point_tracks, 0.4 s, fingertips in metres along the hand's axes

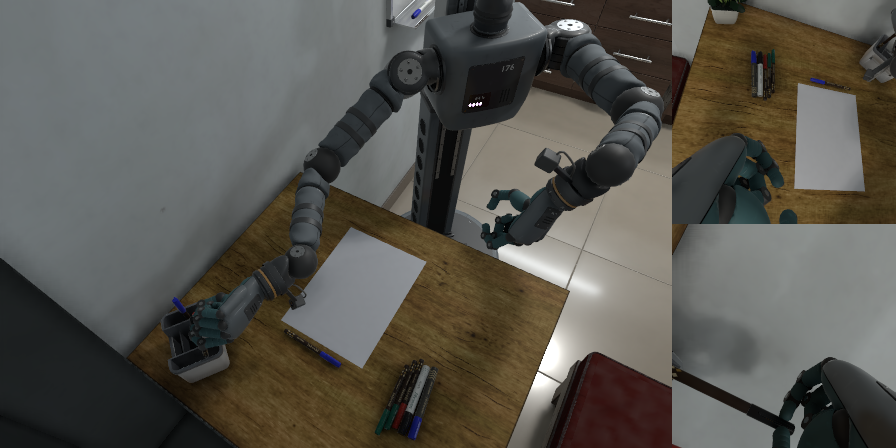R -257 172 776, -99 9 12, -2 72 -69, 1, tips 18 34 107, 20 54 108, 7 45 62, -10 43 55, -22 42 50. L 274 -14 821, -46 -14 88, 23 -97 -4, 12, tips 18 -27 107, 18 -66 108, 6 -43 74, -10 -40 66, -22 -39 59. Camera 1656, -8 -61 -79
0: (254.2, 317.5, 0.762)
1: (188.8, 316.8, 0.783)
2: (185.9, 327.3, 0.769)
3 thumb: (0.018, 0.034, 0.107)
4 index: (0.020, 0.054, 0.108)
5 middle: (0.007, 0.045, 0.062)
6 ring: (-0.010, 0.043, 0.055)
7 little: (-0.022, 0.042, 0.050)
10: (540.6, 224.6, 0.715)
11: (486.4, 206.6, 0.820)
12: (482.1, 223.7, 0.821)
13 thumb: (0.018, -0.027, 0.107)
14 index: (0.018, -0.066, 0.108)
15 middle: (0.006, -0.043, 0.074)
16 ring: (-0.010, -0.040, 0.066)
17 little: (-0.022, -0.039, 0.059)

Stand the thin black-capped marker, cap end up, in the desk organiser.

0: (259.2, 324.2, 0.786)
1: (195.5, 323.6, 0.807)
2: (192.9, 333.5, 0.793)
3 thumb: (0.018, 0.040, 0.105)
4 index: (0.021, 0.047, 0.103)
6 ring: (-0.010, 0.043, 0.056)
10: (540.7, 224.6, 0.715)
11: (486.4, 206.5, 0.820)
12: (482.2, 223.8, 0.821)
17 little: (-0.021, -0.039, 0.060)
